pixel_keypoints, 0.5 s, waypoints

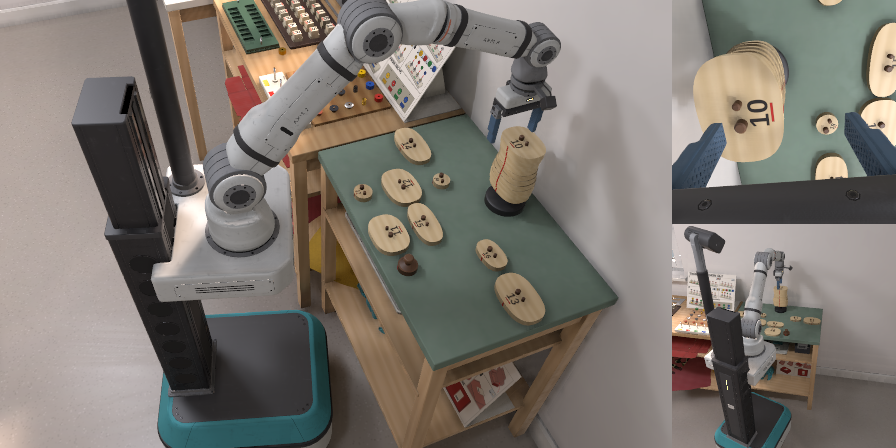R 401 -211 1385, -1 65 76, -93 28 -25, 97. Base. Camera 1156, 1 -65 -76

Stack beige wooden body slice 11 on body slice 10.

R639332498651384498606404498 B500500500
